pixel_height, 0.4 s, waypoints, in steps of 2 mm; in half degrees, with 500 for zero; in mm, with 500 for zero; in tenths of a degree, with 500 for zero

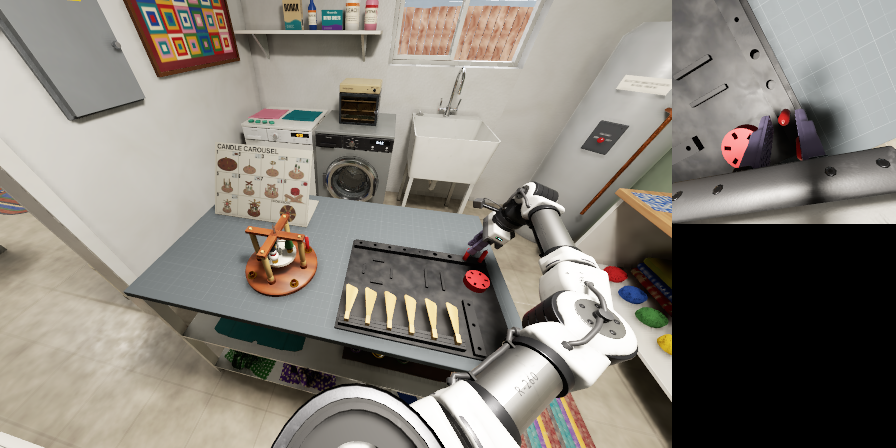R 442 535 495, -26 96 13, 46 0 89, 27. Base. Camera 1440, 0 66 75, 100 0 0

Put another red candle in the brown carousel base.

R469251441500500500500
